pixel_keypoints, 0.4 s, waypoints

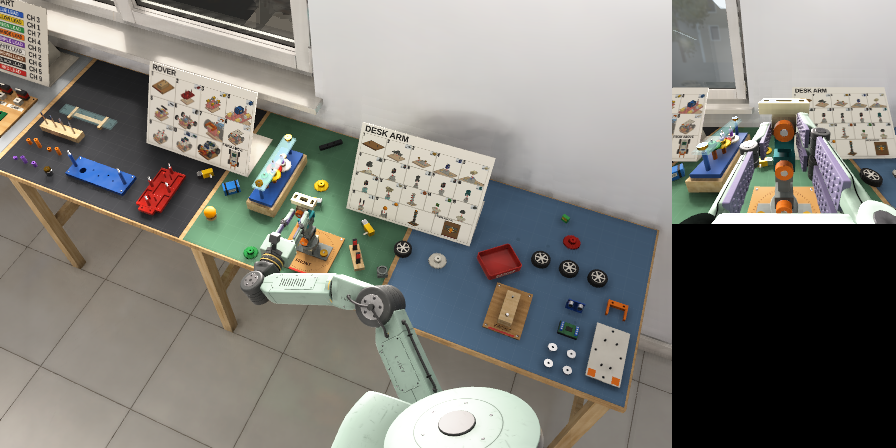R -108 -17 1759, 40 -75 52, 91 32 -25, 32. Base. Camera 1669, -3 -57 -82

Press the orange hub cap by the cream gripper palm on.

R441542498451487499469497497 B500500500
